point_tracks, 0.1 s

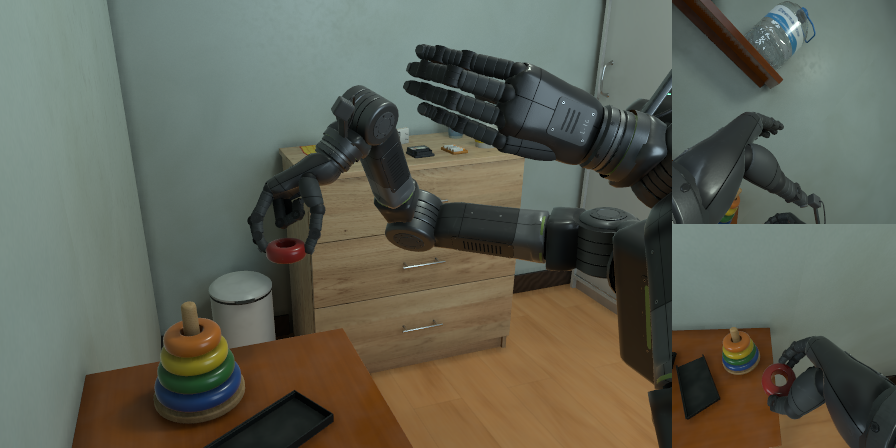R -70 28 812, -5 99 -15, -98 -2 17, 49, tips 16 15 124, 24 79 125, 6 79 125, -10 43 56, -22 42 51. L 121 -145 568, -68 -35 65, 66 10 75, 96, tips 15 12 123, 21 -106 124, 4 -106 125, -13 -107 122, -28 -104 102. Camera 466, -3 -93 -36
0: (291.1, 160.7, 0.830)
1: (309.6, 243.6, 0.806)
2: (262.4, 242.1, 0.818)
3: (0.016, 0.015, 0.124)
4: (0.024, 0.079, 0.125)
5: (0.006, 0.079, 0.125)
6: (-0.010, 0.043, 0.056)
7: (-0.022, 0.042, 0.051)
10: (570.8, 102.3, 0.490)
11: (483.4, 93.0, 0.611)
12: (424.9, 58.4, 0.525)
13: (0.015, 0.012, 0.123)
14: (0.021, -0.106, 0.124)
15: (0.004, -0.106, 0.125)
16: (-0.013, -0.107, 0.122)
17: (-0.028, -0.104, 0.102)

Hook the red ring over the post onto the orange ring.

0: (263.8, 161.0, 0.788)
1: (276.5, 248.3, 0.765)
2: (237.6, 246.7, 0.775)
3: (0.016, 0.032, 0.122)
4: (0.022, 0.070, 0.124)
5: (0.006, 0.069, 0.123)
7: (-0.021, 0.041, 0.052)
10: (570.5, 102.4, 0.490)
11: (483.2, 92.9, 0.611)
12: (424.7, 58.1, 0.524)
